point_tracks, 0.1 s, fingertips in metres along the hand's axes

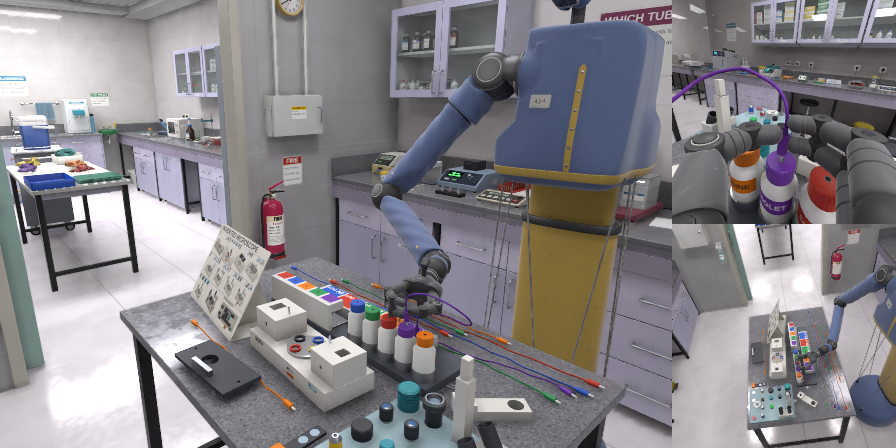R 171 213 1131, -43 30 -85, -90 -14 41, 4, tips 0 -13 157, 15 13 156, -15 14 161. Base. Camera 690, -1 -96 -27
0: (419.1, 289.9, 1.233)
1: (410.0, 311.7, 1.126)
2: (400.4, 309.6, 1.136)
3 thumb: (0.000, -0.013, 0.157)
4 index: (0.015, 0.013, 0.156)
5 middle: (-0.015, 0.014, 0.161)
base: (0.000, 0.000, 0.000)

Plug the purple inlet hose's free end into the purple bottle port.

0: (419.6, 292.4, 1.237)
1: (409.8, 314.2, 1.131)
2: (401.9, 312.4, 1.139)
3 thumb: (0.000, -0.003, 0.151)
4 index: (0.015, 0.011, 0.156)
5 middle: (-0.015, -0.001, 0.154)
